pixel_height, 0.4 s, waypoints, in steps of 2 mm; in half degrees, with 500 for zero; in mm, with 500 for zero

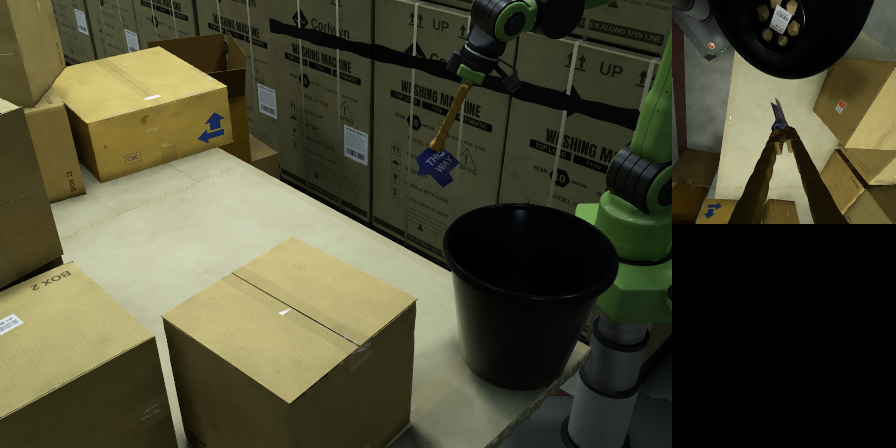R 185 578 1192, -35 94 -1, -27 -11 -96, 0. Camera 1912, -1 54 84, 100 2 0

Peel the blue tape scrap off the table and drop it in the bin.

R472148683494485497500
